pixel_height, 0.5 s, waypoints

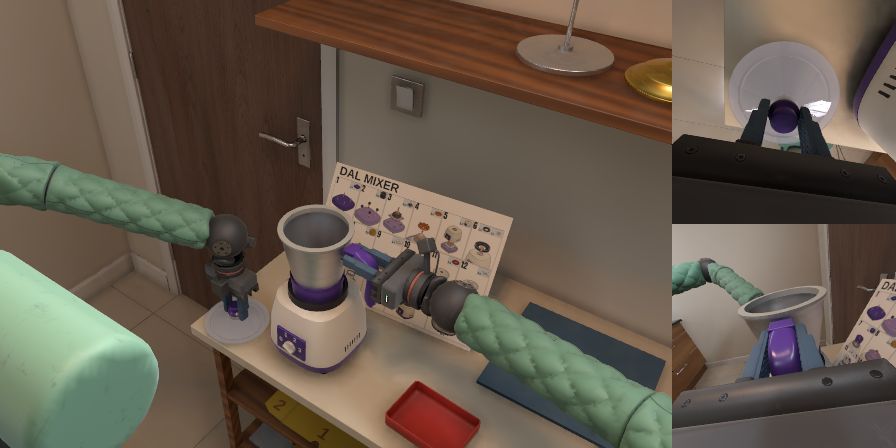R 36 751 879, -79 0 62, 62 0 79, 29. L -221 994 984, 0 100 0, 80 0 -60, 35. Base. Camera 1039, 0 61 79, 100 0 0

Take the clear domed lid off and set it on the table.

R355255289500500500471 L235311037500500500465 B500500500
